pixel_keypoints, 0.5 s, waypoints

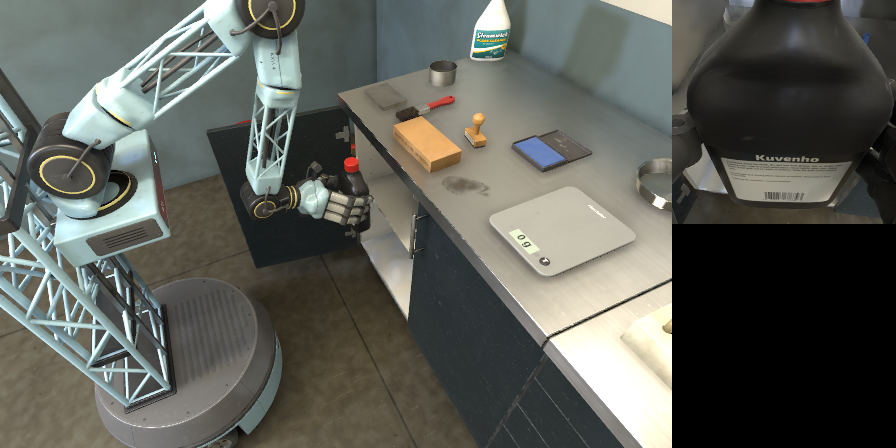R 44 -86 1160, 85 -8 52, 45 62 -64, 108, tips 0 -64 177, 30 66 178, 0 67 178, -30 67 179. Camera 1505, -8 -69 -72

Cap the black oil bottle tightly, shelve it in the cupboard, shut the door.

R479472524506452518524486528t500523499i500487501m500487501r500488501
